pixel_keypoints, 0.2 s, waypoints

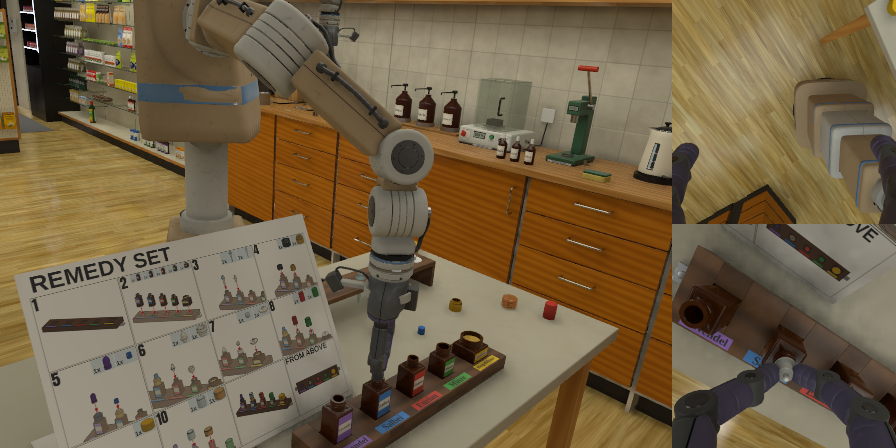R 63 206 784, -7 94 33, 28 -30 91, 7, tips 0 -11 145, 0 13 147. L -29 -419 1590, -7 94 33, 22 33 -92, 126, tips 0 75 146, 0 -74 147. Base. Camera 547, 6 -94 -33

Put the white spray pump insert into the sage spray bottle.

R551600500542719502544706497t500499500i500500500 L492219500495287500484280500 B501500500
